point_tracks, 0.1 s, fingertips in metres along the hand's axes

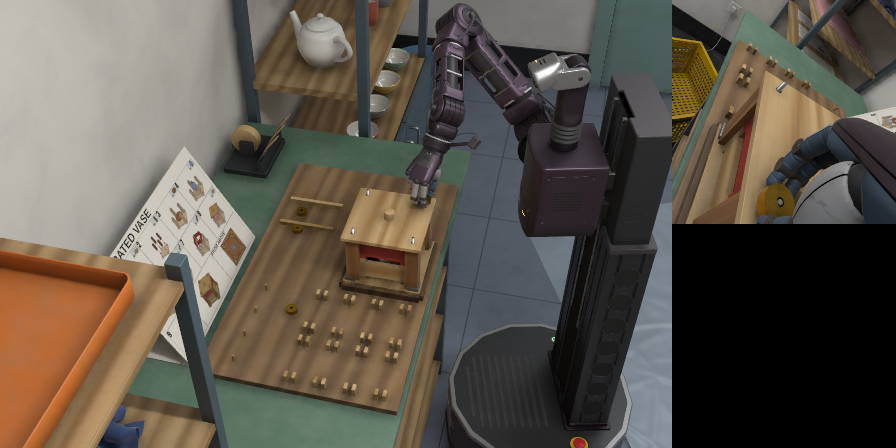R 206 -59 1969, 4 74 68, -61 55 -57, 19, tips 12 24 104, 20 55 105, 5 56 105, -8 34 48, -18 34 44. Base. Camera 1468, -4 -74 -67
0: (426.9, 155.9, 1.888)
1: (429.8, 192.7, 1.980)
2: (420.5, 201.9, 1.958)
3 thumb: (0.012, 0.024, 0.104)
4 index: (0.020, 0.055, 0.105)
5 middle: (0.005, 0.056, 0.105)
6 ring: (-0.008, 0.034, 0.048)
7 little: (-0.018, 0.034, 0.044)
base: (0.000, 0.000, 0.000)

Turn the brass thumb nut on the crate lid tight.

0: (426.8, 155.7, 1.888)
1: (429.6, 195.9, 1.972)
2: (420.5, 199.1, 1.965)
3 thumb: (0.014, 0.037, 0.100)
4 index: (0.019, 0.049, 0.104)
5 middle: (0.005, 0.050, 0.103)
7 little: (-0.018, 0.034, 0.043)
